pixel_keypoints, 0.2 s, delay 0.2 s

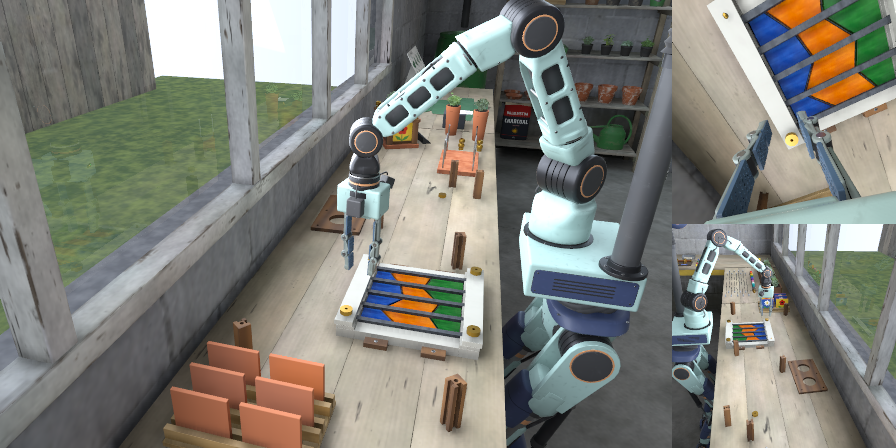R 54 83 1141, -2 90 43, 90 21 -39, 41. Base. Camera 708, 1 -90 -43

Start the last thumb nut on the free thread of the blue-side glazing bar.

R545451583529520573555523587 B500500500
